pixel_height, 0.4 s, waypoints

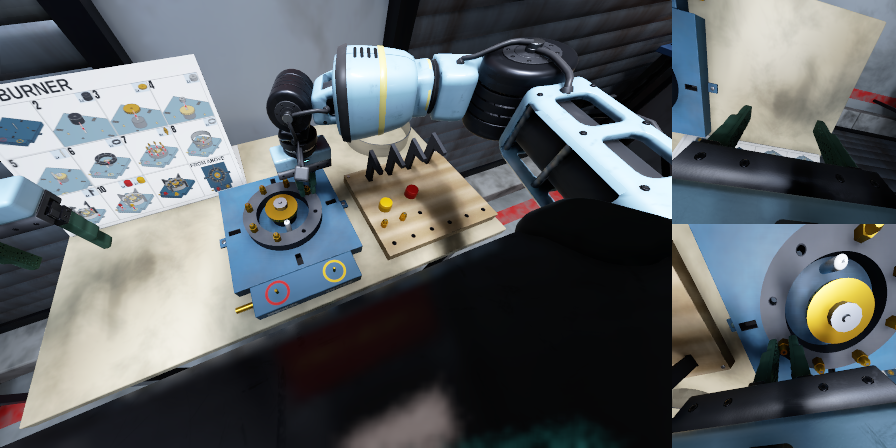R -69 406 352, 0 100 0, -93 0 -37, 15. L -415 313 149, 0 100 0, -93 0 -37, 87. Base. Head -22 58. Camera 450, 0 85 53, 100 0 0

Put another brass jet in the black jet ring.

R306187047500500500510 L066249136 B500500500 E500500
